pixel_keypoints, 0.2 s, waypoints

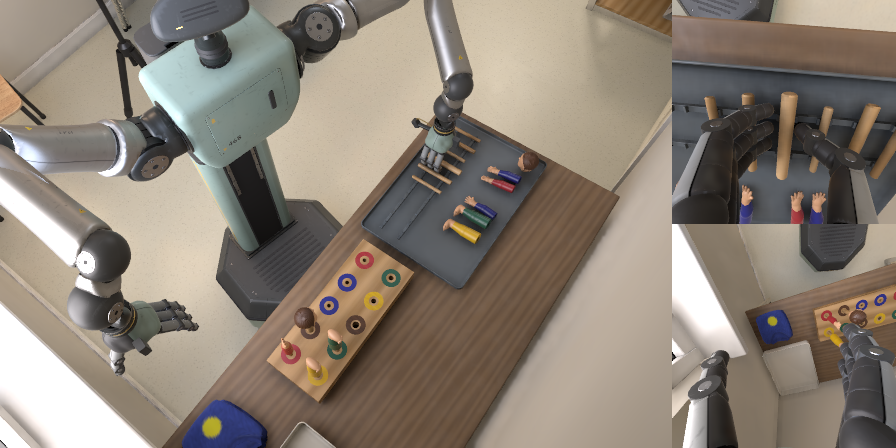R -338 219 1022, 6 43 90, 76 -60 24, 126, tips 0 -75 145, 23 74 147, 0 74 147, -23 74 147. L 305 -196 1662, 4 48 88, 61 -71 36, 24, tips 0 22 145, 23 -21 147, 0 -20 147, -23 -21 146. Base. Camera 1454, -6 -44 -90

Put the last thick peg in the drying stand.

R292648500284713500350637500i500500500m500500500r500500500 L605366501602396500597408502t500498500i500502500m500502500r500500500 B500500500
